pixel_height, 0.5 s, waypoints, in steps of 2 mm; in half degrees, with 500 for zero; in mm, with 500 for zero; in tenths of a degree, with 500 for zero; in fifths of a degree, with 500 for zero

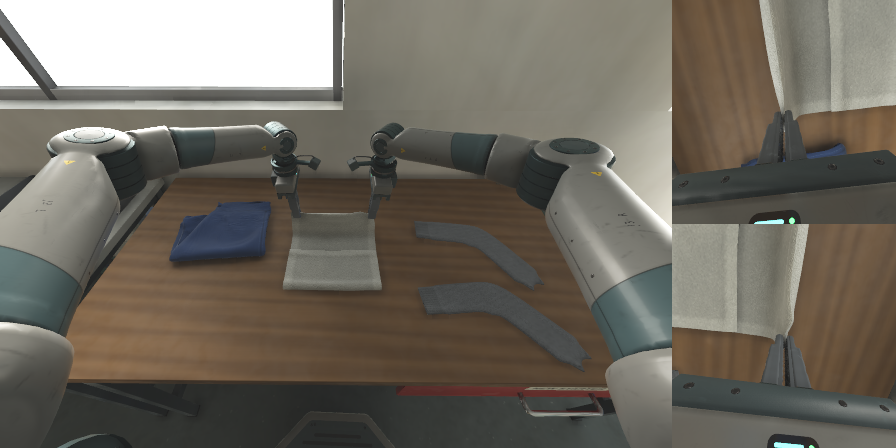R 117 561 582, -5 100 4, 2 -4 100, 4. L -127 560 585, 5 100 3, -1 3 -100, 4. Base. Head 2 46. Camera 1442, 0 72 69, 100 0 0

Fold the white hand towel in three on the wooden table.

R374219453510501500496 L293218454510500500496 B500500500 E501500
